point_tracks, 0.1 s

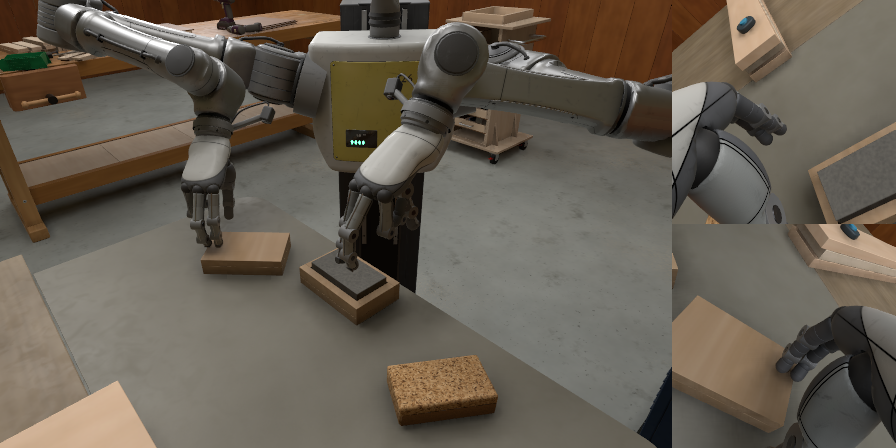R -195 2 799, 3 86 51, -16 51 -84, 70, tips 12 8 134, 26 93 135, 7 95 136, -11 43 72. L 58 17 617, 3 85 52, 71 -38 59, 104, tips 9 10 133, 26 -112 135, 7 -113 135, -11 -43 71. Camera 455, -3 -86 -52
0: (208.9, 158.6, 0.737)
1: (230.3, 211.0, 0.837)
2: (210.7, 238.0, 0.761)
3: (0.012, 0.008, 0.134)
4: (0.026, 0.093, 0.135)
5: (0.007, 0.095, 0.136)
6: (-0.011, 0.043, 0.072)
10: (380.2, 150.8, 0.554)
11: (408.0, 218.1, 0.653)
12: (345.9, 255.8, 0.580)
13: (0.009, 0.010, 0.133)
14: (0.026, -0.112, 0.135)
15: (0.007, -0.113, 0.135)
16: (-0.011, -0.043, 0.071)

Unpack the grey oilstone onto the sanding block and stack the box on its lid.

0: (210.2, 154.0, 0.730)
1: (233.4, 205.0, 0.837)
2: (210.1, 237.4, 0.746)
3: (0.010, -0.002, 0.134)
4: (0.026, 0.104, 0.135)
5: (0.007, 0.105, 0.135)
10: (380.3, 150.8, 0.554)
11: (408.0, 218.1, 0.653)
12: (345.9, 255.8, 0.580)
